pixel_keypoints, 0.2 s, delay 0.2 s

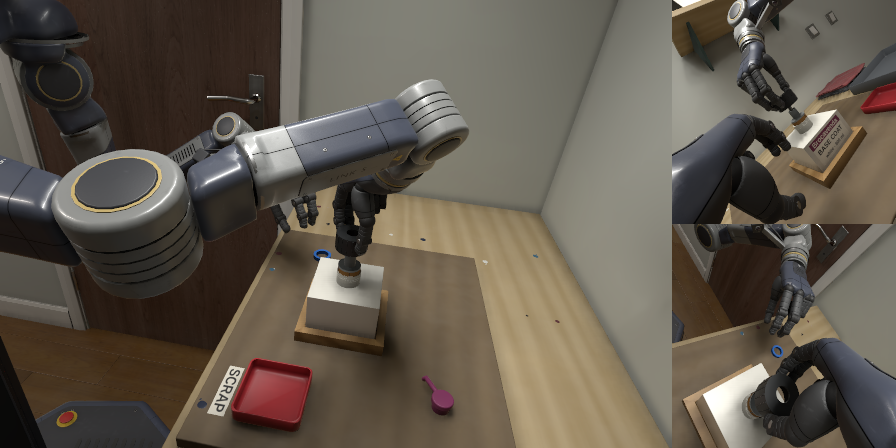R 26 17 640, -9 86 49, -35 -49 80, 41, tips 16 18 124, 24 75 125, 6 74 125, -10 43 56, -22 41 51. L -75 -2 779, 34 94 7, -63 17 76, 53, tips 15 -14 125, 24 -81 125, 6 -83 125, -10 -40 66, -21 -39 60. Base. Camera 514, 8 -87 -49

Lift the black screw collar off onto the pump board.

R537412403530548418521521407t501519496i498490498m500492498r500500500l500500500 L436404500449500497469491504t500500500i500505500m500508500r500500500l499500500 B500500500
